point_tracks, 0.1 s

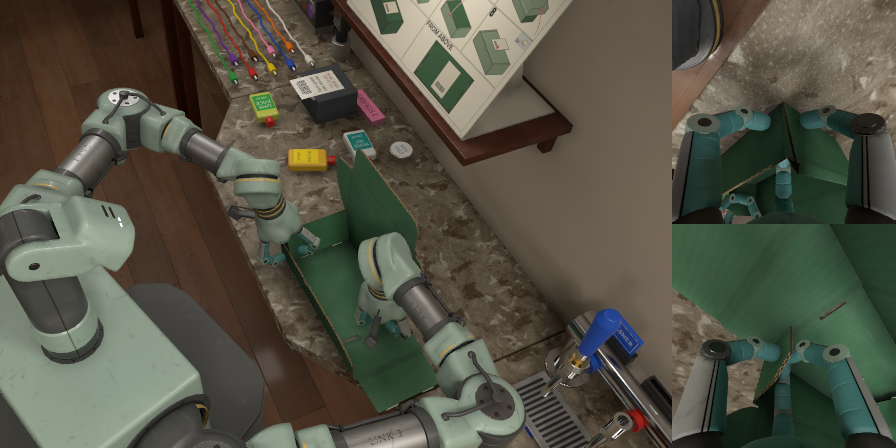R 91 186 1210, 5 54 84, -68 -60 43, 0, tips 0 -13 130, 2 2 133, -8 2 133. L -90 54 1308, 20 56 80, -22 -77 60, 36, tips 0 28 135, 22 -13 134, -21 -13 130. Base. Camera 1075, 7 -63 -77
0: (383.9, 292.6, 1.109)
1: (386.8, 324.6, 1.206)
2: (379.3, 317.6, 1.214)
3: (0.000, -0.013, 0.130)
4: (0.002, 0.002, 0.133)
5: (-0.008, 0.002, 0.133)
10: (274.4, 215.9, 1.211)
11: (288.3, 238.7, 1.324)
12: (293.2, 260.6, 1.291)
13: (0.000, 0.028, 0.135)
14: (0.022, -0.013, 0.134)
15: (-0.021, -0.013, 0.130)
base: (0.000, 0.000, 0.000)

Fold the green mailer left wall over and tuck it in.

0: (383.0, 295.7, 1.116)
1: (388.0, 330.3, 1.209)
2: (375.6, 318.6, 1.223)
3: (0.000, 0.003, 0.120)
4: (-0.019, -0.011, 0.108)
5: (0.016, -0.010, 0.109)
10: (270.8, 215.5, 1.217)
11: (285.5, 240.9, 1.326)
12: (288.7, 257.3, 1.301)
13: (0.000, 0.023, 0.129)
14: (0.016, -0.009, 0.127)
15: (-0.012, -0.007, 0.126)
